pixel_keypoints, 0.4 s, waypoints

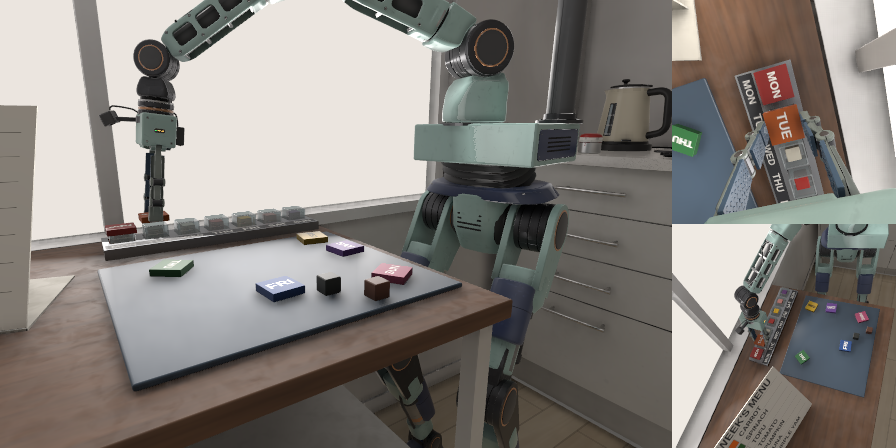R -366 -32 823, -10 98 17, -52 -20 83, 50. Base. Camera 235, 0 -97 -23

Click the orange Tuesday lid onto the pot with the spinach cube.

R326391499323486507317475496 B500500500
